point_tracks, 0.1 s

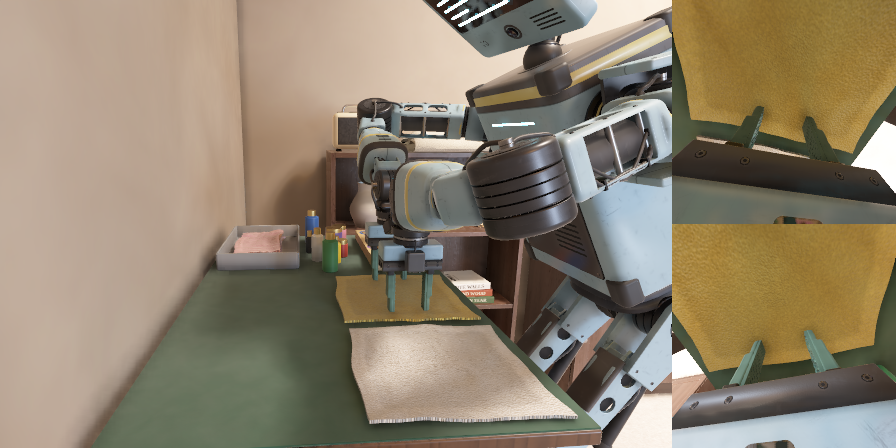R 124 116 985, -1 98 21, -100 1 -8, 56. L 138 152 810, 0 98 20, 100 -2 9, 55. Base. Camera 338, 0 -98 -21
0: (390.0, 222.7, 0.960)
1: (404.4, 272.6, 0.989)
2: (372.1, 273.4, 0.982)
10: (409.3, 241.9, 0.785)
11: (426.5, 301.9, 0.813)
12: (387.8, 303.4, 0.807)
base: (0.000, 0.000, 0.000)

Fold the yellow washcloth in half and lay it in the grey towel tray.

0: (390.0, 223.5, 0.960)
1: (404.4, 273.4, 0.989)
2: (372.1, 274.2, 0.983)
10: (409.3, 243.4, 0.786)
11: (426.4, 303.4, 0.814)
12: (387.7, 304.9, 0.807)
